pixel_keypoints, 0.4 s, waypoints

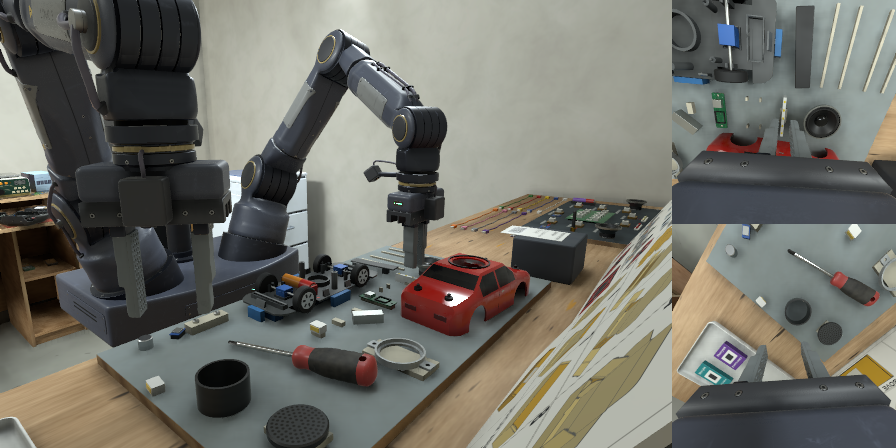R -147 67 386, 1 97 23, 100 -3 9, 48. L 137 61 756, 1 97 23, 66 -18 73, 15. Base. Camera 298, -1 -97 -23

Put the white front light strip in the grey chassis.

R321409501 L577473509580569508570577508 B500500500
